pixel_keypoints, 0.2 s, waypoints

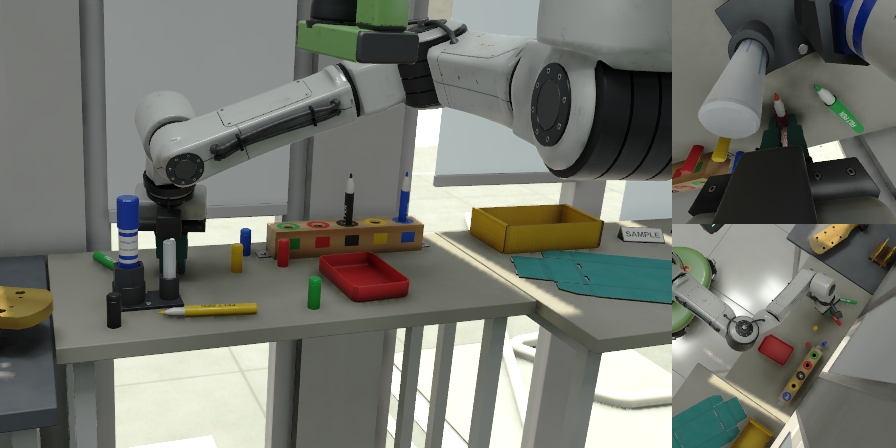R -235 55 1126, -10 80 60, -99 -2 -13, 13. Camera 420, 7 -95 -30

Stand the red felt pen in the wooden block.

R337437496346539496332538498
